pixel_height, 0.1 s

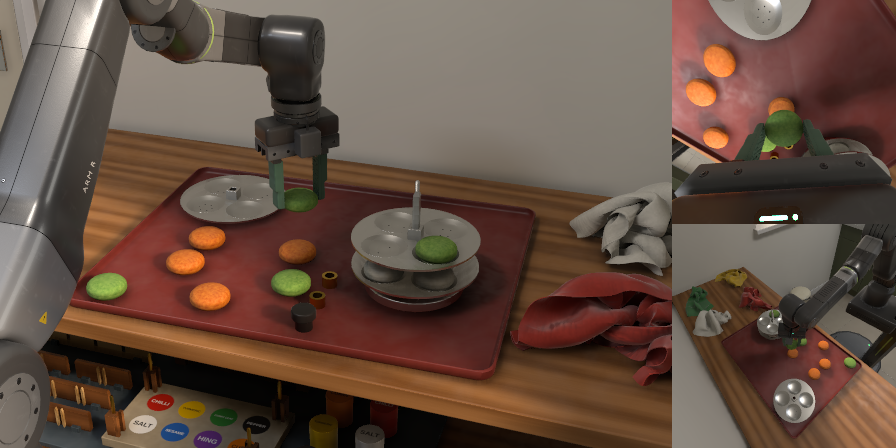R -59 591 1203, 0 100 1, 89 0 46, 54. Base. Camera 702, 0 47 88, 100 1 0

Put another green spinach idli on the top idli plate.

R332193119500500500499 B500500500
